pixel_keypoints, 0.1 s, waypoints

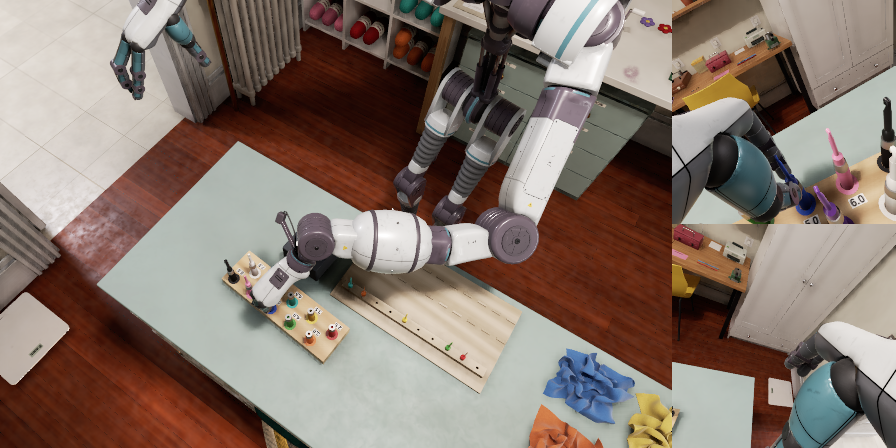R -319 -288 905, -1 48 87, -83 49 -28, 119, tips 21 -13 152, 30 130 154, 6 130 155. L -168 189 1185, -16 45 88, 62 -65 44, 1, tips 27 -43 153, 24 -73 155, 9 -56 78. Base. Camera 1242, 1 -49 -87

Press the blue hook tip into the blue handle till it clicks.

R313196501t500500500m500500500 L434587501437604502429617499t498508500i499492500m500501504 B500500500
